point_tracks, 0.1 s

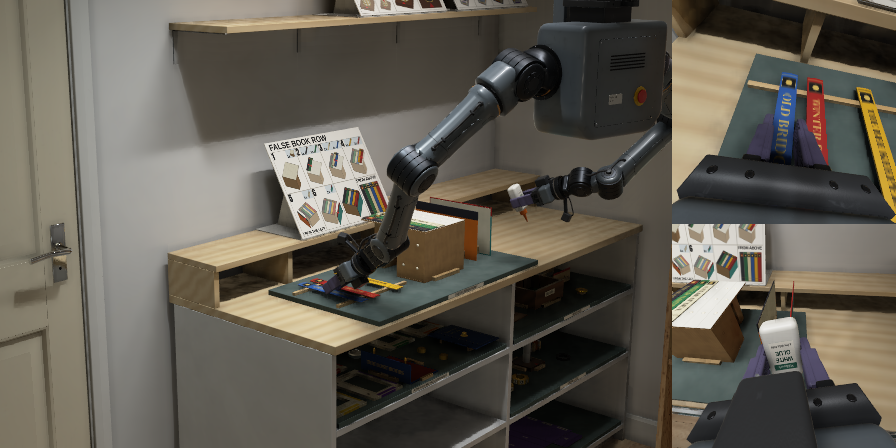R 545 -72 3188, -76 23 61, 52 -36 78, 43. L -9 169 2904, -59 47 66, 66 -18 72, 30. Base. Camera 911, 0 -97 -24
0: (553.3, 188.8, 3.114)
1: (513.7, 202.6, 3.163)
2: (521.9, 195.3, 3.212)
10: (358.3, 265.5, 2.826)
11: (337.9, 283.3, 2.923)
12: (325.6, 287.5, 2.886)
base: (0.000, 0.000, 0.000)

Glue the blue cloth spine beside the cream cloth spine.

0: (553.3, 188.7, 3.114)
1: (513.9, 202.2, 3.164)
2: (521.6, 195.3, 3.211)
10: (358.0, 265.2, 2.825)
11: (337.2, 283.1, 2.921)
12: (325.7, 287.0, 2.887)
